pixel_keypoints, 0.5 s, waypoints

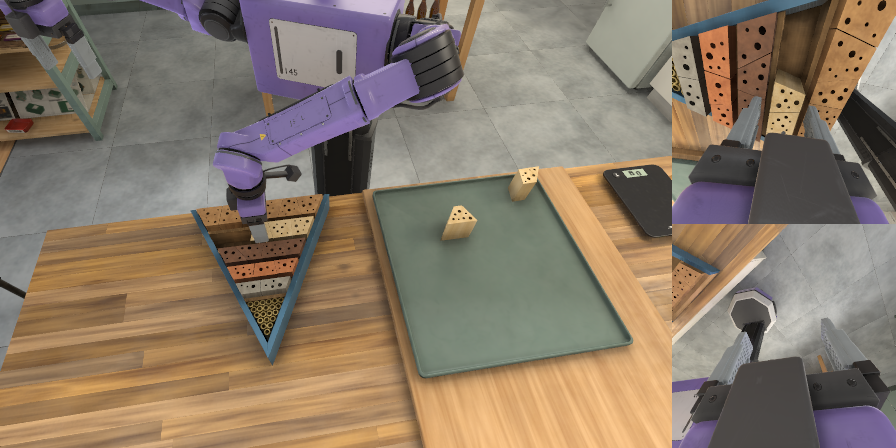R -522 -312 740, 0 56 83, -96 -24 17, 94. L -165 0 817, 0 56 83, -16 -82 56, 59. Base. Camera 787, 0 -56 -83

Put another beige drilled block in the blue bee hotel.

R194166500 L468486392461519402485559410 B500500500
